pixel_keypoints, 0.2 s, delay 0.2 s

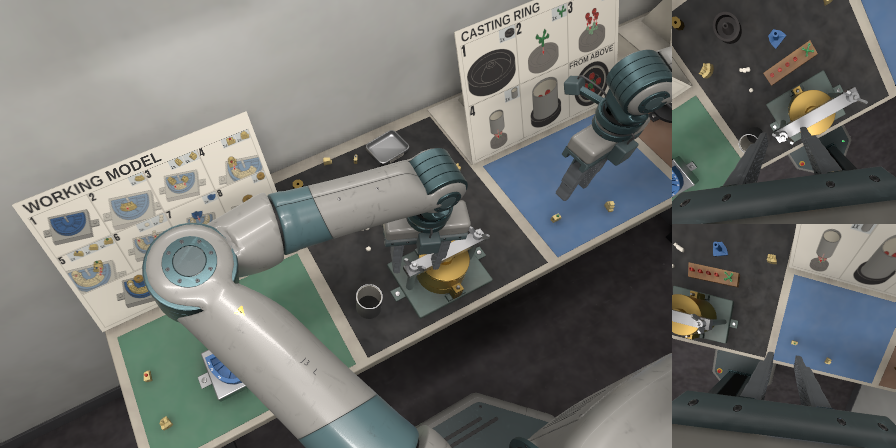R 439 -70 940, 4 50 87, 84 -49 24, 38. L 144 70 919, 4 50 87, 100 -10 1, 60. Base. Camera 1810, -4 -50 -87

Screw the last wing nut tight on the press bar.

R761381499 L585509501598551503555562499 B500500500
